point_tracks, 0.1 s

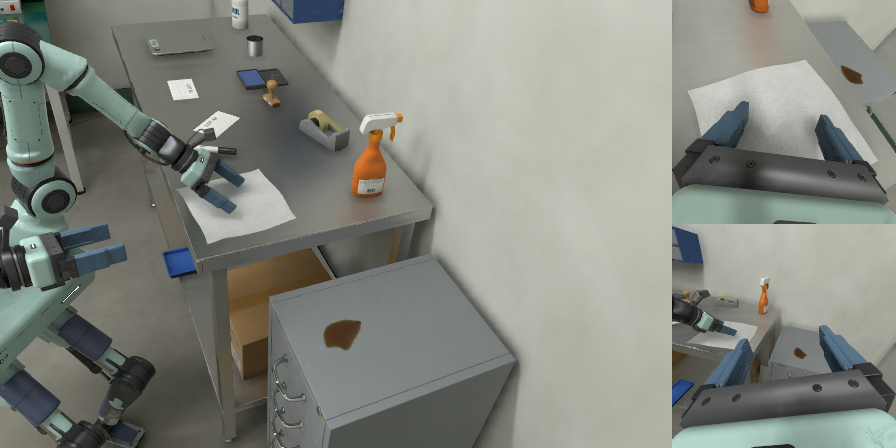R -371 30 912, 82 -25 51, 57 30 -76, 94. L -244 -73 1330, 73 54 41, -6 65 -76, 94. Camera 1714, 9 -75 -65
0: (27.4, 262.7, 0.851)
1: (99.7, 230.5, 0.956)
2: (117.7, 253.5, 0.869)
10: (190.4, 162.9, 1.281)
11: (227.6, 207.5, 1.286)
12: (237.2, 178.4, 1.373)

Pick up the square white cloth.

10: (190.7, 163.1, 1.281)
11: (227.7, 207.9, 1.287)
12: (237.2, 178.9, 1.374)
